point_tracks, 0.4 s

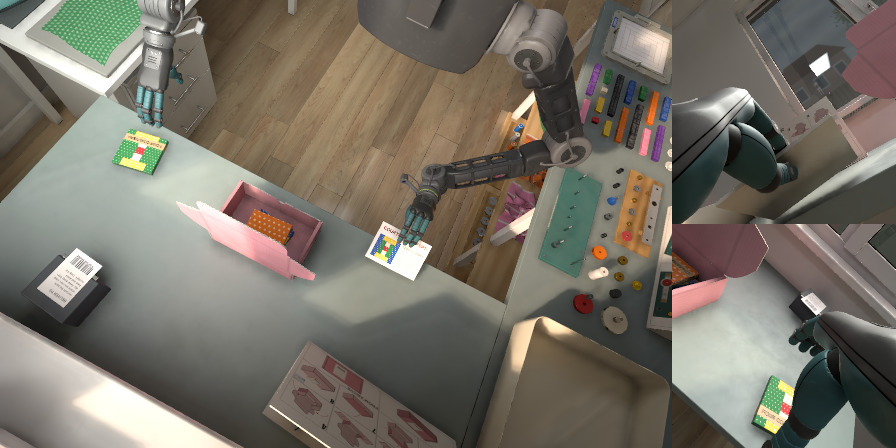R -407 -295 974, -15 40 90, -24 87 -42, 96, tips 15 -22 117, 21 116 118, 4 116 119, -12 117 116. L 176 40 1066, -46 89 4, 6 -1 100, 0, tips 16 -37 124, 20 -52 126, 4 -52 124, -13 -49 122. Base. Camera 1814, 13 -34 -93
0: (155.2, 64.1, 0.866)
1: (177.3, 84.1, 0.999)
2: (157.5, 119.7, 0.949)
3: (0.015, -0.022, 0.117)
4: (0.021, 0.116, 0.118)
5: (0.004, 0.116, 0.119)
6: (-0.012, 0.117, 0.116)
10: (422.5, 197.8, 1.061)
11: (400.9, 237.8, 1.076)
12: (401.7, 238.2, 1.056)
13: (0.016, -0.037, 0.124)
14: (0.020, -0.052, 0.126)
15: (0.004, -0.052, 0.124)
16: (-0.013, -0.049, 0.122)
base: (0.000, 0.000, 0.000)

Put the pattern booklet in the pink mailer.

0: (155.6, 64.4, 0.866)
1: (177.4, 84.3, 0.999)
2: (157.7, 120.0, 0.949)
6: (-0.012, 0.118, 0.115)
10: (422.6, 178.7, 0.971)
11: (398.6, 222.2, 0.991)
12: (399.2, 222.5, 0.971)
13: (0.017, -0.056, 0.117)
14: (0.020, -0.039, 0.120)
15: (0.004, -0.049, 0.122)
16: (-0.012, -0.046, 0.120)
